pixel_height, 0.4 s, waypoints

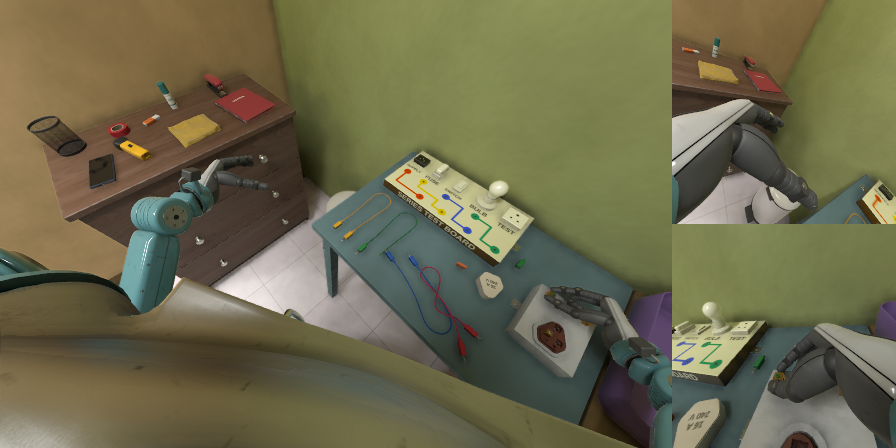R 542 562 151, -49 61 62, 78 0 62, 6, tips 15 32 124, 16 62 125, 6 43 74. L -198 398 405, 81 39 44, 51 -9 -86, 96, tips 15 12 123, 21 -106 124, 4 -106 125. Base. Camera 617, 0 84 54, 100 0 0

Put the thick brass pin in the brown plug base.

R553294052500500500495t500503500i500495500m499501500 B500500500
